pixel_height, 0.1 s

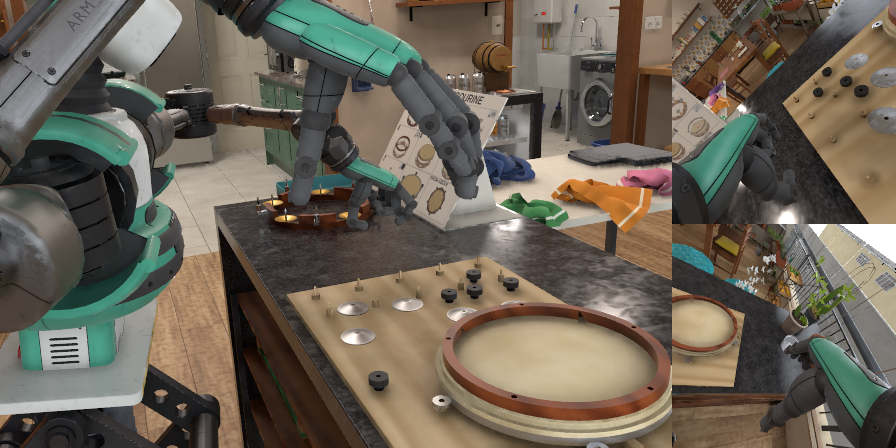R 25 116 458, 5 100 -1, 99 -5 -11, 96, tips 15 -12 123, 21 106 124, 4 106 125, -13 107 122, -28 104 102. L 59 361 1094, 0 100 0, -98 0 -21, 31, tips 16 -15 107, 16 -79 108, 6 -43 74, -10 -40 66, -22 -39 59. Base. Camera 444, -2 30 95, 100 6 0

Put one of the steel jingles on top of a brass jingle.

R378182328 L387236083500518500501t500500501i500500500m500500500r500500500l500500500 B500500500
